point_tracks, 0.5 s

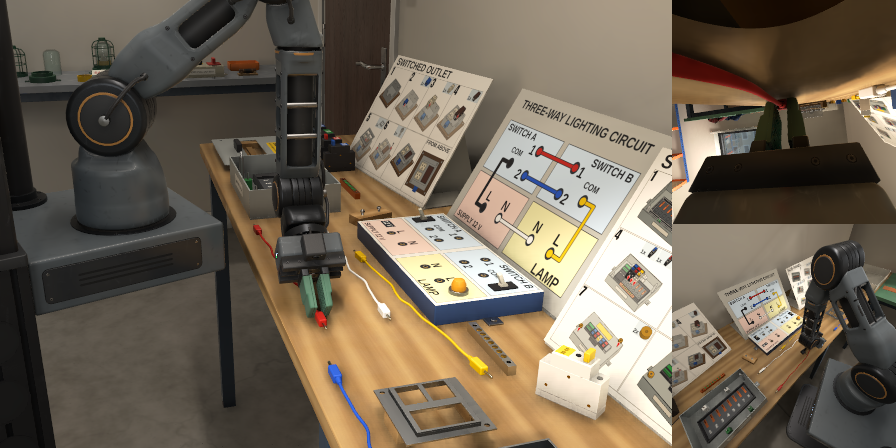R -25 117 1035, 19 86 -47, 97 -8 24, 12. Base. Camera 492, 1 -94 -35
0: (303.7, 231.7, 1.091)
1: (307.0, 304.8, 1.031)
2: (328.1, 302.5, 1.039)
base: (0.000, 0.000, 0.000)

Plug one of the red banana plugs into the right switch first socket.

0: (308.3, 223.3, 1.080)
1: (313.6, 297.0, 1.023)
2: (327.3, 295.7, 1.028)
